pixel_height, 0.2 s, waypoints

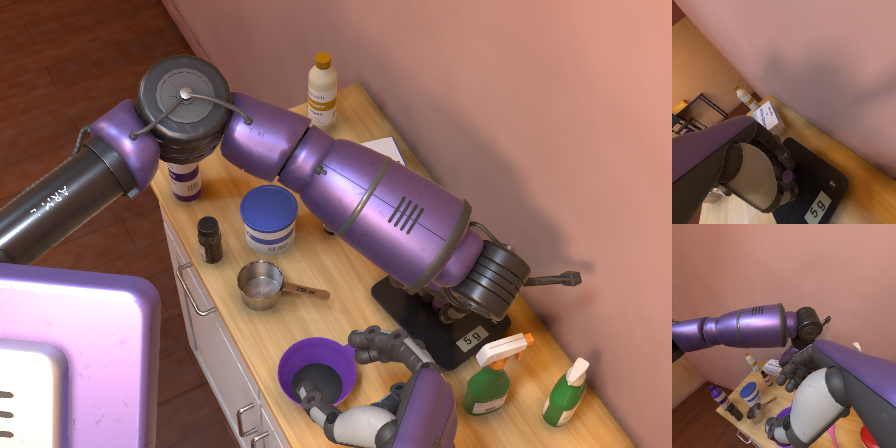R 31 1129 580, -59 50 64, 74 1 68, 70, tips 26 34 218, 42 130 219, 11 130 219, -17 70 116, -37 69 104. L 210 1344 827, 1 100 0, 31 0 -95, 21, tips 26 -57 218, 42 -104 219, 11 -104 219, -18 -76 97, -40 -74 89. Camera 1388, 2 81 59, 100 -2 0

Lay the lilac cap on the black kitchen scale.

R339370260500500500499t500501500r500500499l500500500 L441299044500500500507t500504500i500496500m500496500r499500500l501500501
